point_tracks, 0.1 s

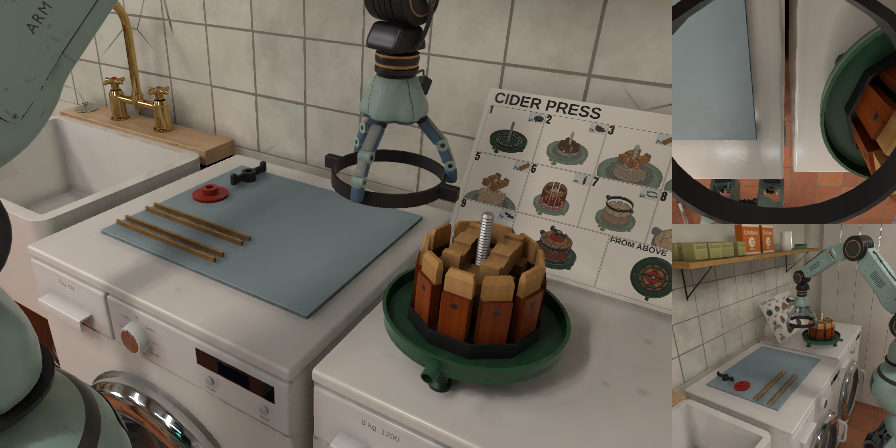R 79 -72 845, -2 88 47, 45 43 -78, 142, tips 0 -92 140, 78 44 142, -79 45 141. Base. Camera 523, 1 -89 -46
0: (393.9, 94.0, 0.788)
1: (362.0, 155.7, 0.908)
2: (419.6, 195.7, 0.781)
3: (0.000, -0.092, 0.140)
4: (0.078, 0.044, 0.142)
5: (-0.079, 0.045, 0.141)
base: (0.000, 0.000, 0.000)

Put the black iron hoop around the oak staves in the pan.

0: (424.4, 83.0, 0.739)
1: (386.7, 150.3, 0.859)
2: (452.4, 191.5, 0.731)
3: (0.000, -0.065, 0.149)
4: (0.040, 0.023, 0.150)
5: (-0.042, 0.022, 0.151)
